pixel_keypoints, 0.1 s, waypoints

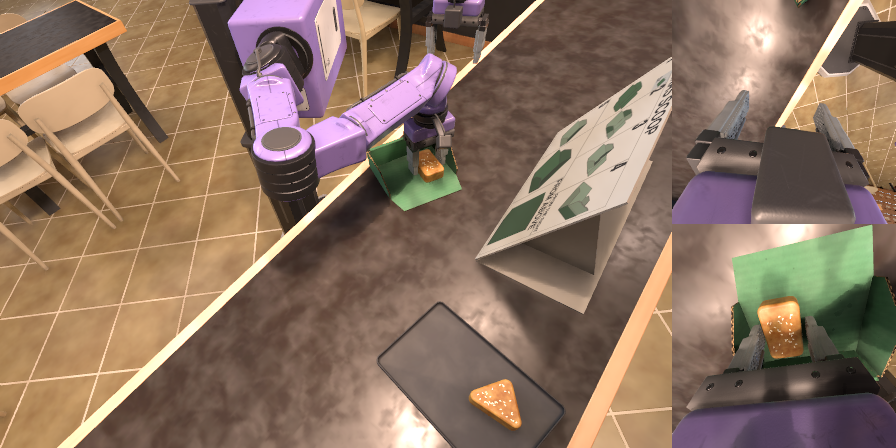R 208 -141 863, 15 60 78, -93 35 -10, 58. L 268 -390 858, 15 60 78, -88 -28 38, 94. Base. Camera 647, -15 -60 -78

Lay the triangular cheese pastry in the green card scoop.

R593323466605383470574400470 L621160500591240500641248500 B501500500
